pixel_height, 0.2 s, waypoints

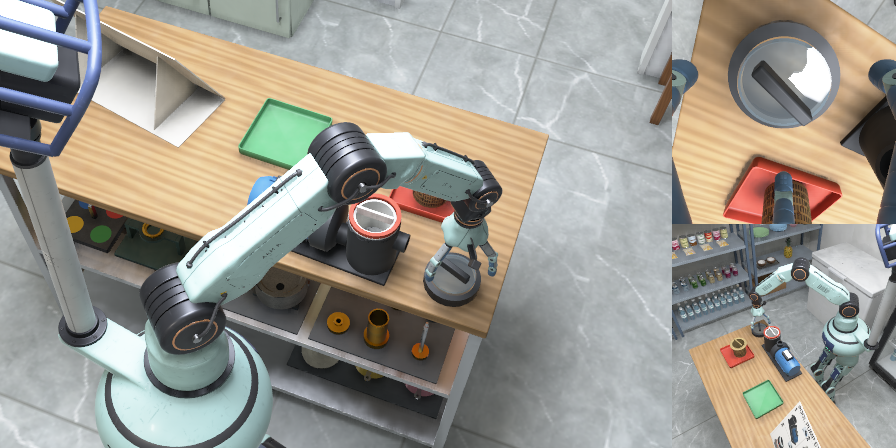R 293 1527 971, -1 100 -1, -92 0 40, 136, tips 0 -76 146, 66 38 147, -66 37 147. Base. Camera 1625, 2 82 57, 100 -2 0

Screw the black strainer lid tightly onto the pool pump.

R454265068500500500501t500499501i500500500m500500500 B500500500
